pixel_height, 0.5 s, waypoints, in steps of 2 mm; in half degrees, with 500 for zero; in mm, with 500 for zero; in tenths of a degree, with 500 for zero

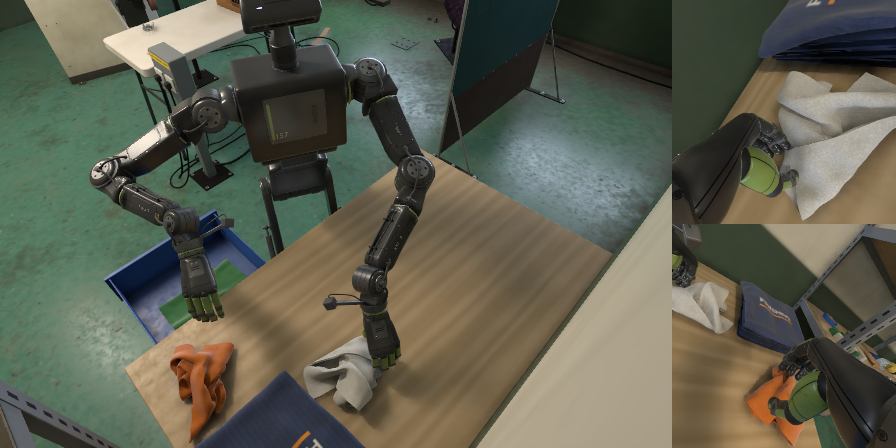R -331 883 509, 8 97 -23, 34 -24 -91, 40, tips 15 20 124, 21 75 125, 4 74 125, -13 75 122, -28 77 109. L 50 1015 438, -1 100 8, -25 -9 96, 30, tips 15 -25 125, 21 -69 126, 4 -69 125, -12 -70 122, -28 -72 110. Base. Camera 1849, -3 76 65, 100 5 0

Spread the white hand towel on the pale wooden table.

R216305483500500500499t500500500i500500500m500500500r500501500l500500500 L373354413500500500501t500501499i500500500m500500500r500500500l500500500 B500500500
